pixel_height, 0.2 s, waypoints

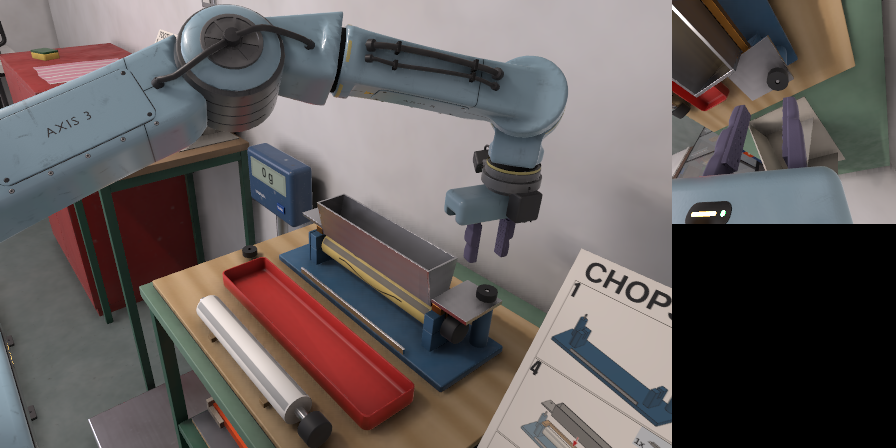R 215 354 576, 0 100 0, 95 0 32, 35. Base. Camera 533, 0 49 87, 100 -1 0

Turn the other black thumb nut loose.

R503258162501507499500 B500500500
